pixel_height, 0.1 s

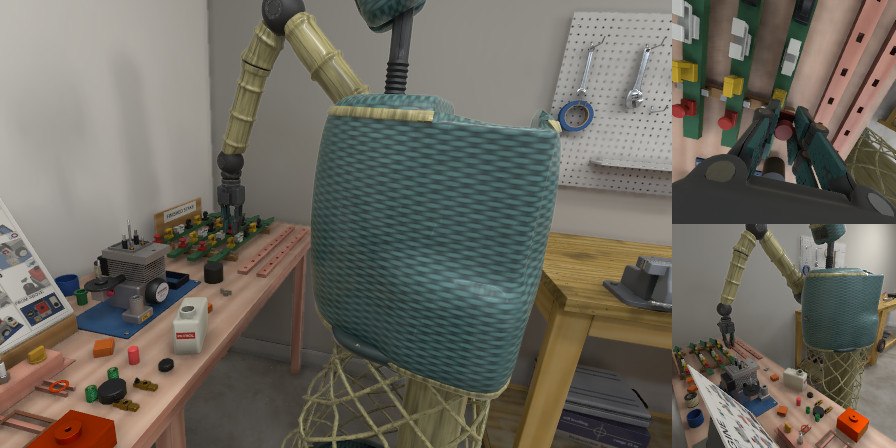R -340 408 1207, 0 100 1, 98 0 -20, 20. Base. Camera 529, 2 29 96, 100 -7 0

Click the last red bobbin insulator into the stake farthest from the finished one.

R223232106499500500480 B500500500
